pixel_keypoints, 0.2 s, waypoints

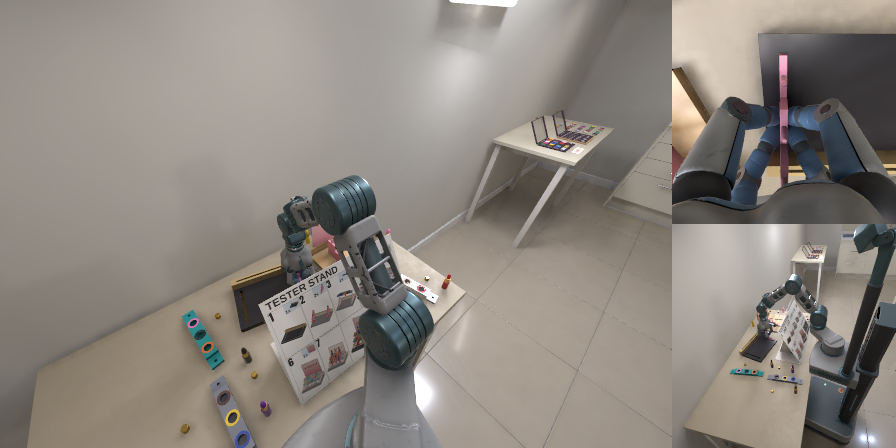R -135 195 886, -3 77 63, -94 -23 24, 9, tips 0 -14 155, 13 0 156, 0 13 156, -14 0 156. Base. Camera 758, 0 -78 -63

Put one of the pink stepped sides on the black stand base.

R460547506465582507460580504t499526482i458500461m498457461r543500462 B500500500
